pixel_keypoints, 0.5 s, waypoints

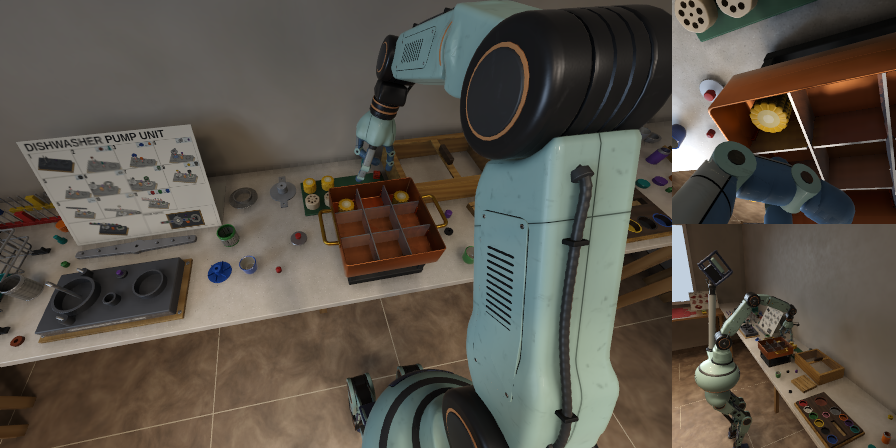R 70 -144 670, -20 65 73, 77 57 -29, 80, tips 0 29 101, 71 41 147, -32 12 149. Base. Head -10 55. Camera 674, 0 -57 -82

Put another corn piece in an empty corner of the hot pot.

R511341552493405526527405566t500500500i500500500m500500500 B500500500 E501500
